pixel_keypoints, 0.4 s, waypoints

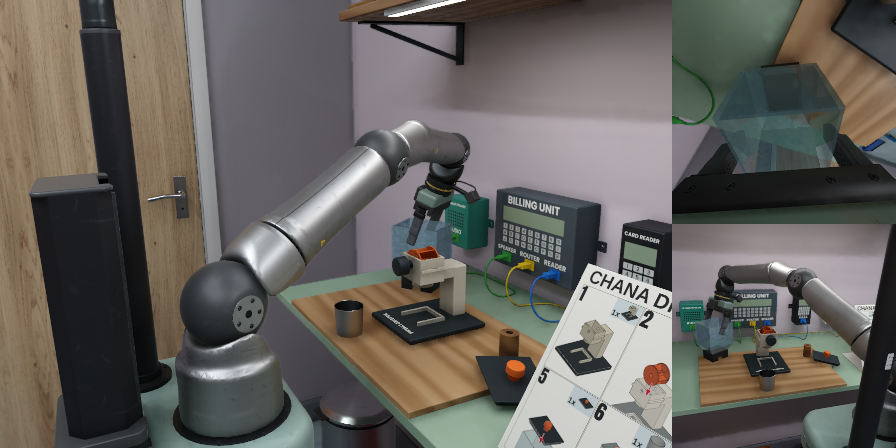R 209 26 1366, -26 87 42, -56 22 -80, 96. Camera 505, -3 -97 -24

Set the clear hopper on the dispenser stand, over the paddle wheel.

R587377406588443411558457422
